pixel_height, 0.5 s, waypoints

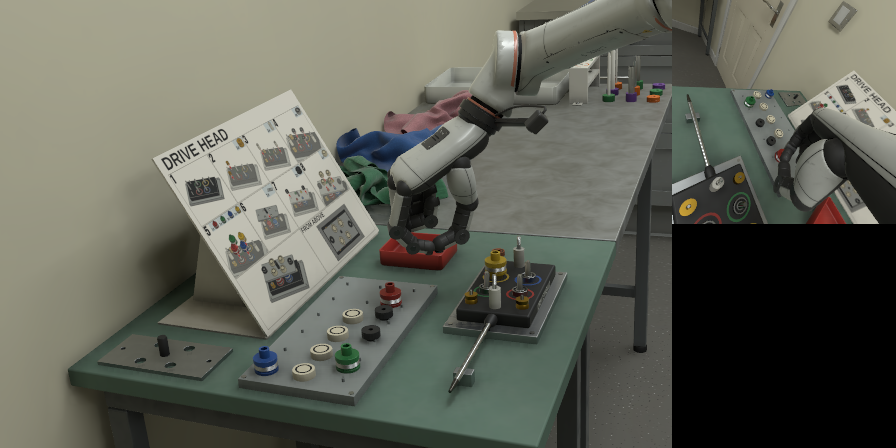R 94 506 1201, -2 100 1, -98 -2 -18, 0, tips 24 57 154, 26 75 156, 9 63 96, -14 59 86, -31 57 78. Base. Camera 599, -3 35 94, 100 9 0

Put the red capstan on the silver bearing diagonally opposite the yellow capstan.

R387279051499500497508t500488501i499512500m500500507r500500506l501498507 B500500500
